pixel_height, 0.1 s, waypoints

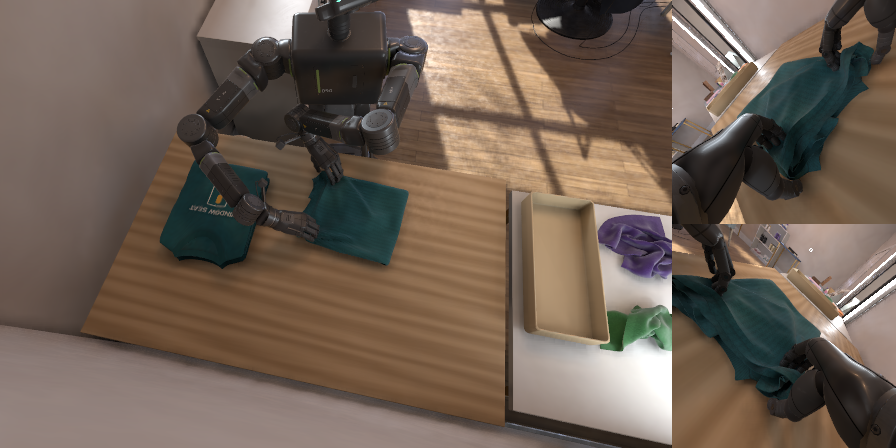R -119 1049 441, 19 98 -1, 98 -19 -3, 51, tips 15 13 124, 21 79 126, 4 79 125, -12 80 122, -28 81 109. L -47 1049 648, 12 99 -12, -68 17 71, 64, tips 15 -5 124, 21 -85 126, 4 -84 126, -13 -85 122, -26 -83 111. Base. Camera 1070, -1 92 40, 100 1 0

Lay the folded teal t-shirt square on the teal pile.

R305229020500500497489t500504500i500492500m500493500r500493500l500494500 L326176020498499498479t500495500i500506500m500507500r500506500l499496499 B500500500
